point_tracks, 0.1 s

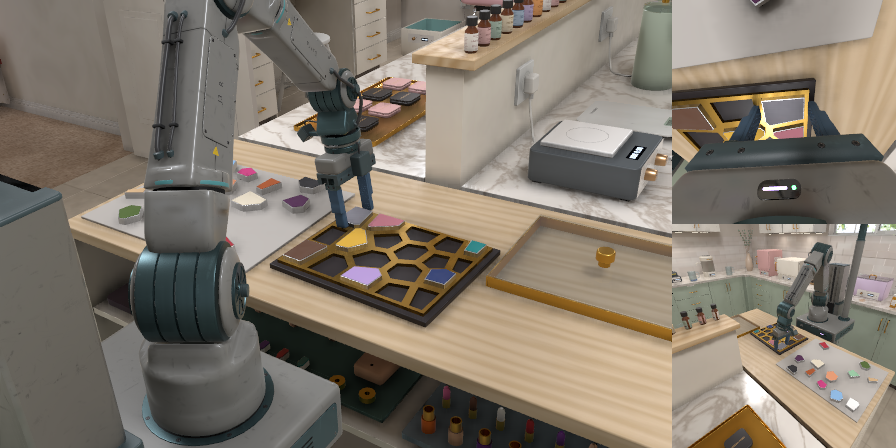R 34 -22 1258, 18 90 39, 61 -41 68, 68. Camera 609, -5 -88 -47
0: (342.1, 147.8, 1.211)
1: (339.0, 220.7, 1.228)
2: (367.8, 201.3, 1.288)

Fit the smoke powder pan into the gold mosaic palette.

0: (342.0, 147.2, 1.211)
1: (338.1, 220.7, 1.226)
2: (368.5, 200.3, 1.289)
